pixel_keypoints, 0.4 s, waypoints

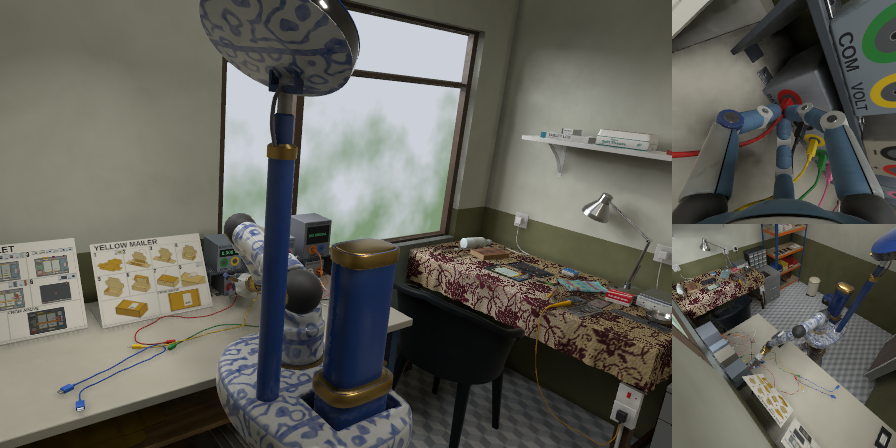R -392 249 1934, -58 20 79, 59 -56 58, 7, tips 0 -13 145, 8 5 144, -10 6 145. Base. Camera 818, 9 -96 -26

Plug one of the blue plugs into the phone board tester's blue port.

R414589491396600488405587495t500489501i511506502m490506501 B500500500
